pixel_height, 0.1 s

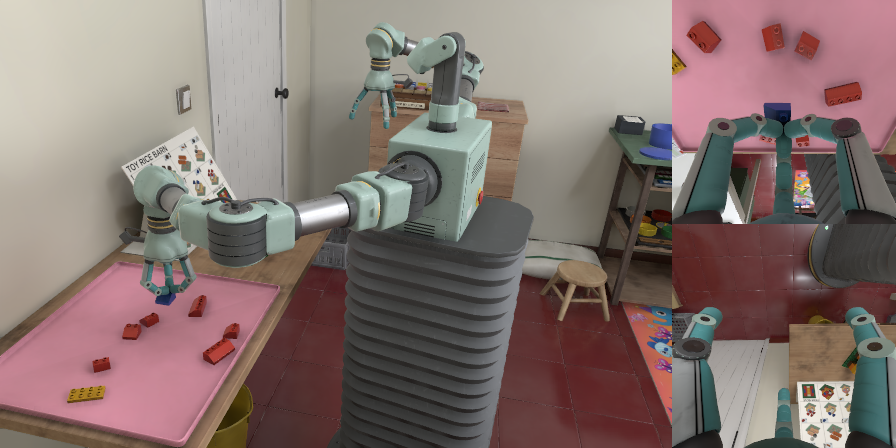R 143 445 1749, 0 100 0, -70 1 -71, 142, tips 0 -82 147, 71 41 147, -71 41 147. L -337 650 1029, -1 100 -1, -28 0 96, 4, tips 0 9 132, 9 -5 133, -9 -5 132. Base. Camera 777, 1 42 91, 100 -3 0

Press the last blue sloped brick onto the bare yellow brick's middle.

R376117331500500500500 L187270129501508499496t500496497i494504495m506503496 B500500500
